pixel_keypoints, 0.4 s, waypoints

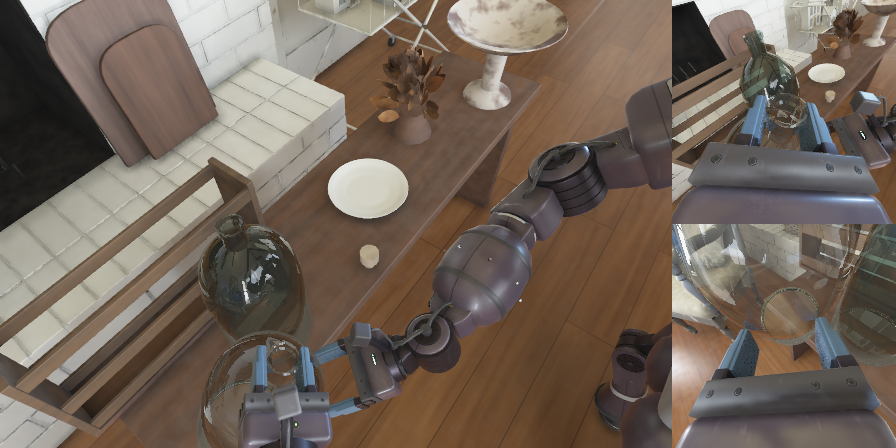R -14 244 673, -90 40 16, -26 -80 55, 71. L -68 171 544, -14 -70 70, 95 11 29, 42. Camera 839, -6 -61 -79

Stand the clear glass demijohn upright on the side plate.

R572675447507765459491679460 L451850457469689458426690470
